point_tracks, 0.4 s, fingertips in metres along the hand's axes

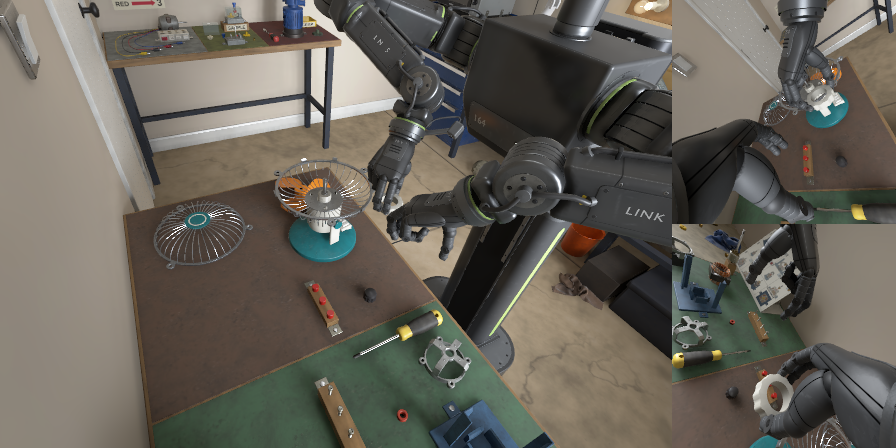R 101 -45 678, -6 73 68, -53 56 -64, 44, tips 13 9 105, 20 66 106, 5 66 105, -8 35 48, -18 35 43. L 131 29 557, -6 73 68, 83 41 -37, 66, tips 13 0 105, 20 -78 106, 5 -78 105, -8 -34 56, -18 -33 50. Base. Camera 651, 6 -73 -68
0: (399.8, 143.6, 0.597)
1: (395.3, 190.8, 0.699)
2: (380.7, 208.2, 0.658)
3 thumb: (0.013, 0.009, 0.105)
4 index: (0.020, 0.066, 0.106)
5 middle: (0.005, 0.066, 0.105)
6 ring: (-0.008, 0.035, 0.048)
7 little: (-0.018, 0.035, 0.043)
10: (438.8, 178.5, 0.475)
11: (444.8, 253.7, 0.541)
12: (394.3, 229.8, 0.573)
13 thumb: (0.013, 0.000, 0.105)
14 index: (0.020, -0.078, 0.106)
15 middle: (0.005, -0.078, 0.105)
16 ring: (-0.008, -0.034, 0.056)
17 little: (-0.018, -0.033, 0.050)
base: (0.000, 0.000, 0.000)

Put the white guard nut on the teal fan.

0: (368.9, 128.5, 0.628)
1: (359.5, 175.8, 0.728)
2: (363.3, 190.9, 0.693)
3 thumb: (0.014, 0.022, 0.103)
4 index: (0.020, 0.059, 0.105)
5 middle: (0.005, 0.060, 0.104)
6 ring: (-0.009, 0.036, 0.047)
7 little: (-0.018, 0.036, 0.042)
10: (438.8, 178.7, 0.475)
11: (444.6, 253.6, 0.541)
12: (394.1, 229.5, 0.573)
13 thumb: (0.013, -0.001, 0.105)
